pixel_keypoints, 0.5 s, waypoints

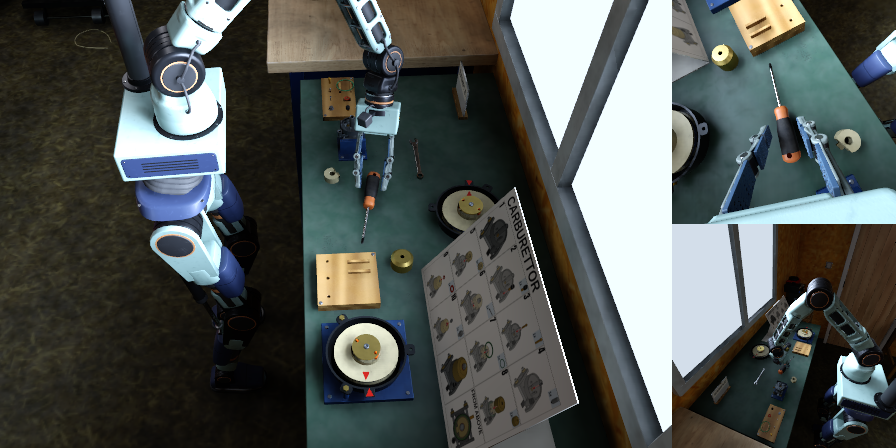R 83 -105 1490, -6 89 46, -99 -13 11, 47. Camera 1160, -1 -62 -78

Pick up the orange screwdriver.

R539371512549444512520439512
